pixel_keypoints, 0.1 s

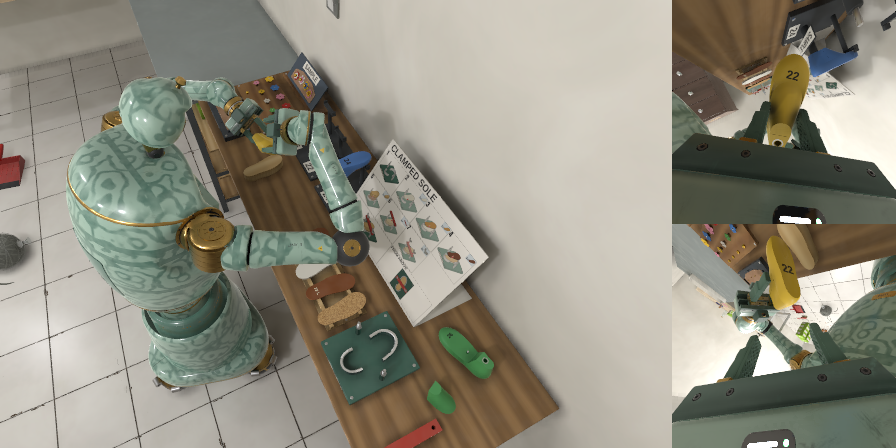R -186 -242 1108, -61 -10 79, -7 100 7, 69. L -220 -258 1249, 67 74 -10, 69 -66 -28, 37. Base. Camera 1059, 0 -57 -82

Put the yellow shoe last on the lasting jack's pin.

R452361527432331515425378520 L400326519425354501422362493 B500500500
